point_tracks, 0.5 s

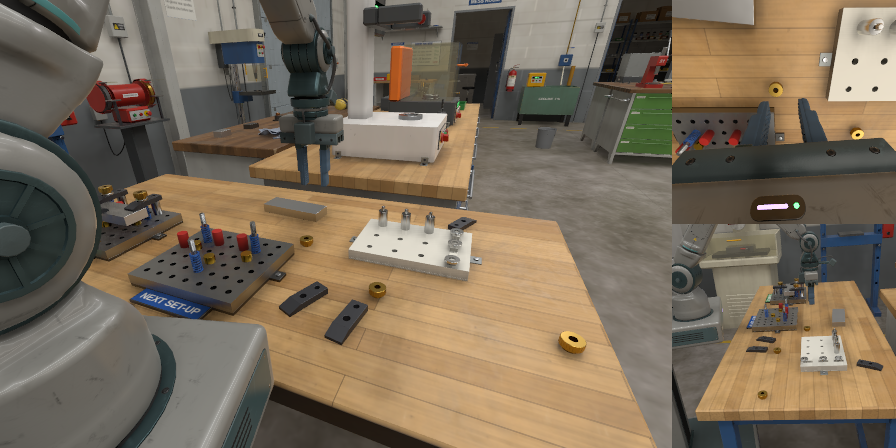R -42 -90 645, 3 90 44, 95 11 -28, 32. Base. Camera 342, -3 -90 -44
0: (310.0, 114.9, 0.592)
1: (301.7, 177.0, 0.652)
2: (326.0, 178.8, 0.638)
base: (0.000, 0.000, 0.000)

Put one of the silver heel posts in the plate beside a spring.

0: (378.0, 127.3, 0.626)
1: (364.4, 185.2, 0.686)
2: (388.8, 187.0, 0.671)
